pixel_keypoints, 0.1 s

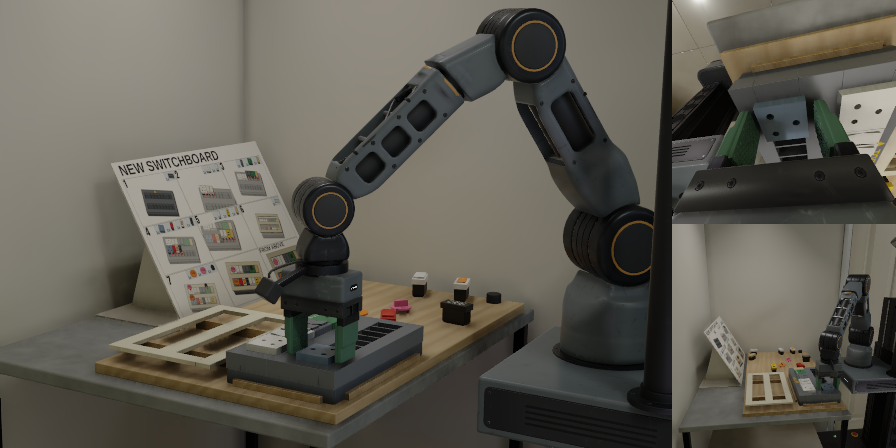R -20 162 1480, -1 98 18, -86 -10 49, 63. Base. Camera 504, 1 -98 -18

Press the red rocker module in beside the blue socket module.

R486531500512670500459656500 B500500500
